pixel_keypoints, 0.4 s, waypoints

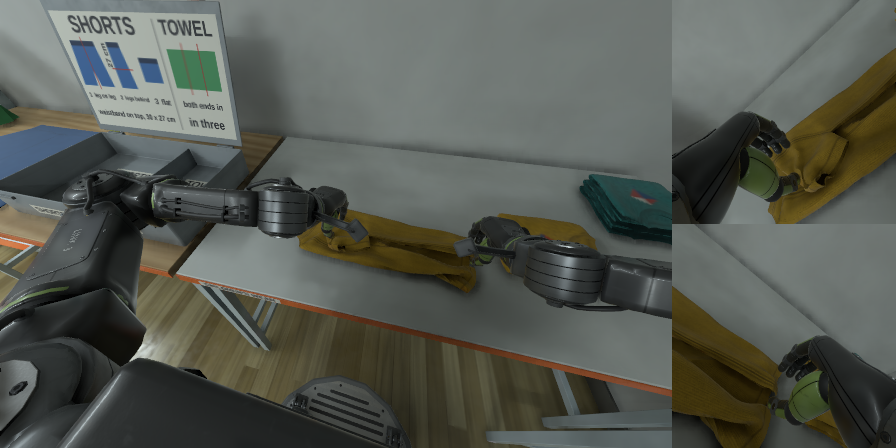R 307 57 497, 8 47 88, 27 -86 43, 37, tips 15 21 124, 21 73 125, 4 73 125, -13 73 121, -27 75 109. L -1 1 520, 9 51 86, -38 81 -44, 36, tips 15 -21 124, 21 -72 125, 4 -72 125, -13 -73 121, -27 -75 109. Base. Camera 460, 0 -68 -73

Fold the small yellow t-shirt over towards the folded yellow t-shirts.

R677462351645548337632512371t500500500i500501500m500501500l500500501 L479393456474477438495456443t500500500i500500500m500500500l500500500
